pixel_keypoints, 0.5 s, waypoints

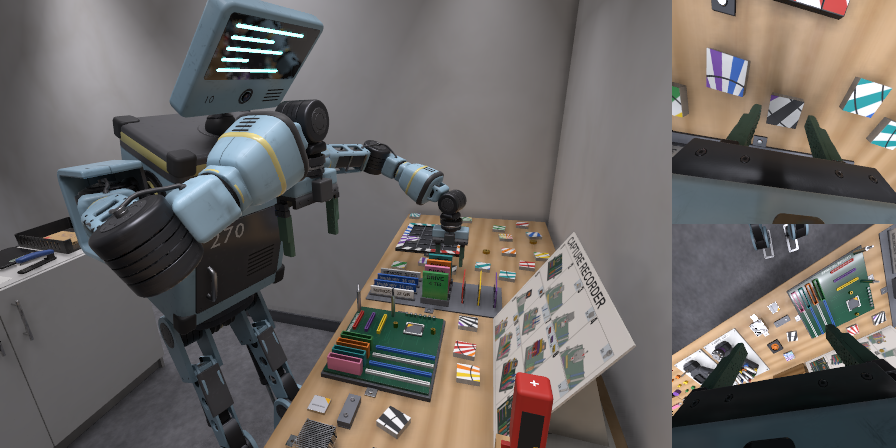R -43 26 695, 6 94 34, 62 -30 72, 110. L 381 126 1264, 6 94 34, 93 8 -37, 62. Base. Camera 602, -6 -94 -34

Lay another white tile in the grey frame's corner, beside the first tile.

R470424500 L613511505620561508603558500 B500500500
